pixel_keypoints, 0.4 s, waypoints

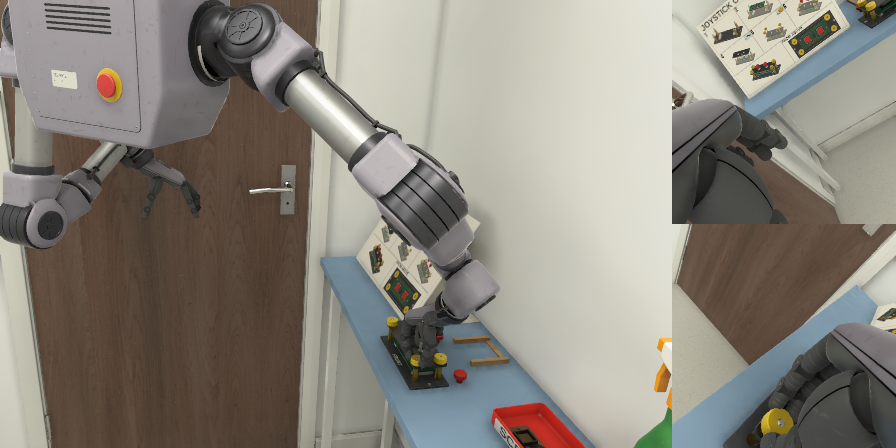R 161 264 1132, -6 94 32, -50 -31 81, 17, tips 15 31 124, 22 63 125, 5 63 126, -11 40 63, -27 38 57. L -400 -25 1379, -6 94 33, -94 7 -34, 96, tips 15 12 123, 26 -105 124, 5 -106 125, -16 -106 122, -40 -102 103. Base. Camera 1484, 6 -94 -34

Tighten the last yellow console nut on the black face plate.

R585616499579700505578692496t502520493i499489496m500489495r500500495l500500498 L333411500310485500359481500 B500500500
